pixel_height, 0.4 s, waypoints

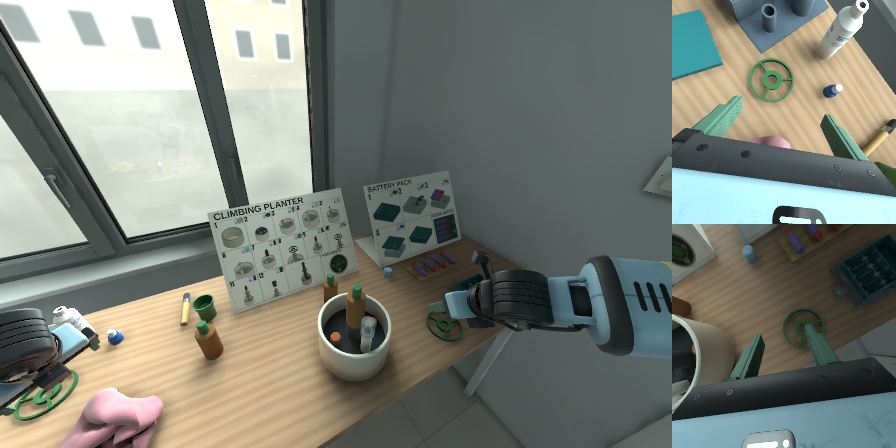R 268 446 359, -8 82 57, 99 0 13, 58. L -541 470 223, -49 84 23, 40 -1 92, 110. Base. Camera 567, 0 52 86, 100 0 0

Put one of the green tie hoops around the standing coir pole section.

R451312084500504500500 L039382062500482501500
